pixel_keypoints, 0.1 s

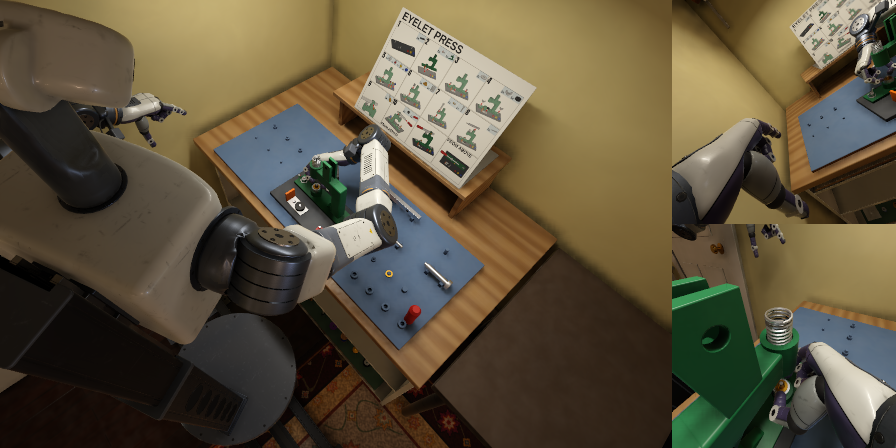R -59 -112 1112, -36 83 43, -83 -49 25, 12, tips 18 27 107, 18 64 108, 6 45 66, -10 42 59, -22 40 54. L -452 -259 996, 19 28 94, -66 75 -9, 71, tips 15 12 123, 15 -105 123, 6 -44 74, -10 -41 66, -22 -40 59. Base. Camera 961, 5 -52 -86

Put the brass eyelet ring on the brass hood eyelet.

R494388500485448499474438501t499494500i499507500m500499506r500500504l501498503 L302316500319375499345335500t500500500i500500500m500500500r500500500l500500500 B500500500
